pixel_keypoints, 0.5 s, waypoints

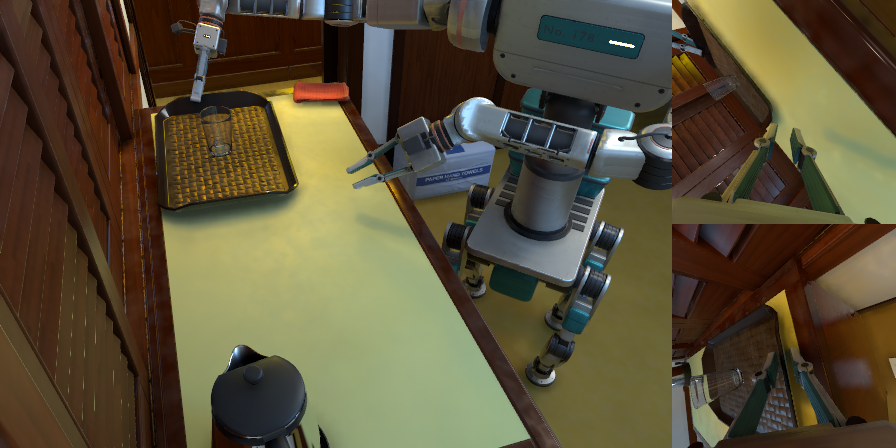R -373 -343 1576, -20 98 2, -19 -6 98, 23. L 49 -103 1256, -85 38 36, 37 92 -11, 24. Camera 834, 0 -75 -67

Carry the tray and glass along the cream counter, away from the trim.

R370244498363309504363311490 L572391500
